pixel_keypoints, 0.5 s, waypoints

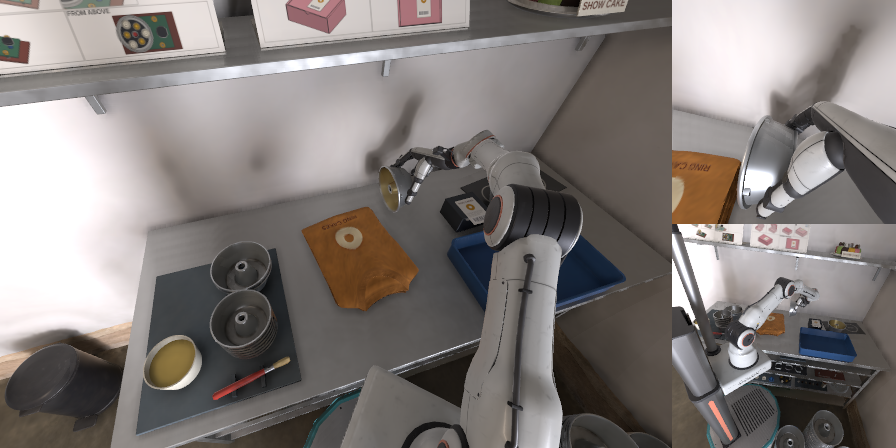R 231 -144 978, -47 64 61, -22 -76 62, 134, tips 21 -12 176, 34 146 178, 9 139 179, -14 61 79, -31 60 72. Base. Head 26 50. Camera 1645, 0 -64 -77

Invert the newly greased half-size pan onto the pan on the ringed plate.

R581380483585441516563406496t502531505i499483505m500484500r499500500l501500500 B500500500
